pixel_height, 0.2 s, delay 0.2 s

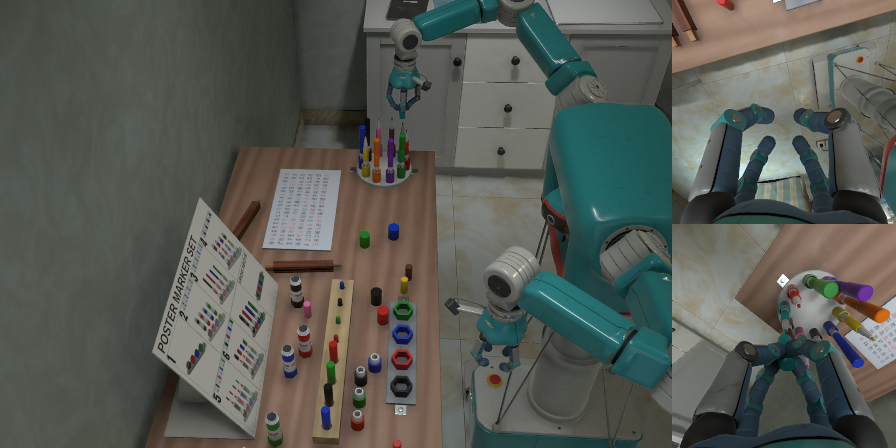R 148 1060 1609, 0 100 0, -99 0 15, 10, tips 0 -7 121, 11 0 122, 0 16 123, -11 0 122. L 249 1021 739, 0 100 -1, -44 1 90, 31, tips 0 22 123, 22 0 123, 0 -22 123, -22 0 123. Base. Camera 1259, -3 68 73, 100 4 0

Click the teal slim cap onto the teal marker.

R403108193500500504490t500515490i472504479m500467475r526505481 L495355238500500500501t500500500i501500500m500500500r500500499 B500500500
